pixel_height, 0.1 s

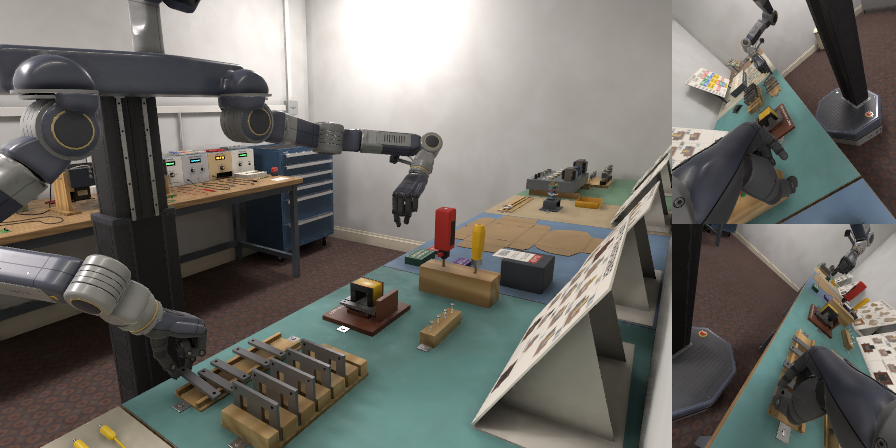R -277 439 689, 3 100 4, 60 -5 80, 2, tips 15 33 124, 16 58 125, 6 44 69, -10 40 61, -21 40 55. L 186 317 1229, -3 100 -3, 61 4 79, 15, tips 15 -26 125, 15 -67 125, 6 -44 74, -10 -40 66, -21 -39 60. Base. Camera 479, 0 25 97, 100 2 0

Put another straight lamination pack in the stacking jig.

R180350071500500500498t504531485i506471484m500500498r500500498l500500498 L402220162500500500501t500500500i500501500m500500500r500500500l500500500 B500500500
